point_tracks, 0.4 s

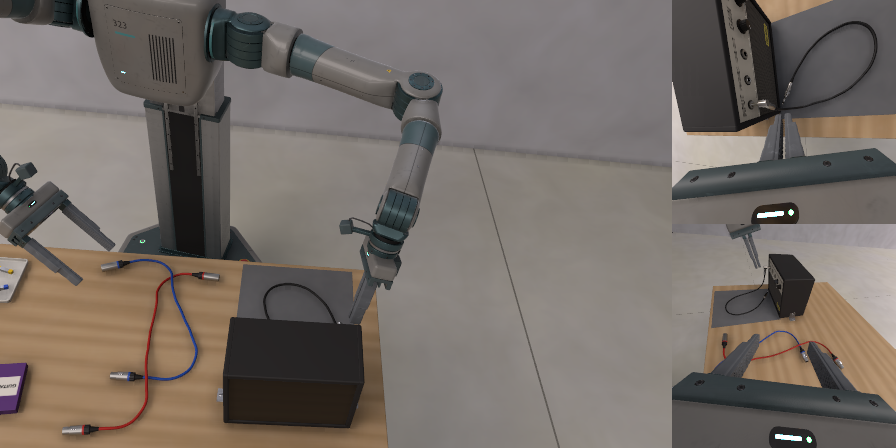R -484 74 1165, 69 67 26, -36 63 -69, 90. L 42 195 1249, -30 85 43, -9 -47 88, 5. Camera 1159, 13 -69 -71
0: (41.3, 219.2, 1.134)
1: (108.3, 242.0, 1.203)
2: (72.5, 279.4, 1.127)
10: (373.2, 268.5, 1.198)
11: (354.1, 311.3, 1.260)
12: (355.5, 318.4, 1.238)

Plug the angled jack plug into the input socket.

0: (41.3, 219.7, 1.134)
1: (108.2, 242.4, 1.203)
2: (72.5, 279.9, 1.127)
10: (351.2, 257.8, 1.225)
11: (342.5, 310.8, 1.255)
12: (343.7, 314.0, 1.236)
